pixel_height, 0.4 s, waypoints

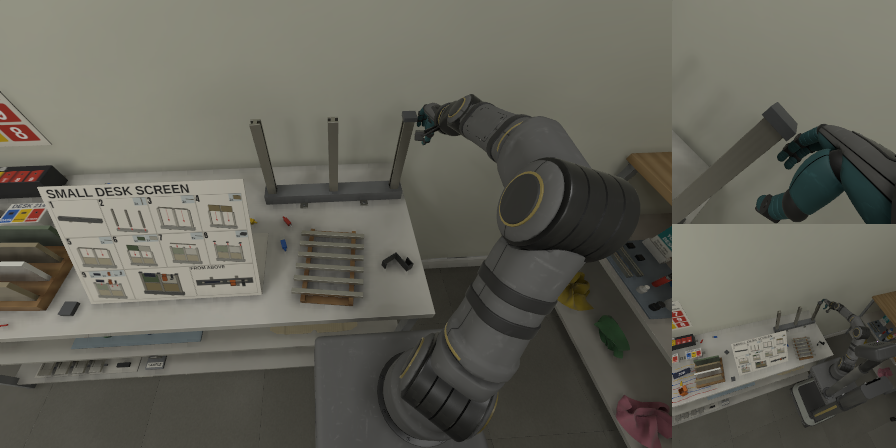R 226 456 632, -2 95 31, -6 -31 95, 43, tips 13 12 104, 18 67 106, 4 67 105. Base. Camera 694, 0 81 59, 100 0 0

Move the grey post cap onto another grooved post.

R423114285467501498500t500500500 B500500500
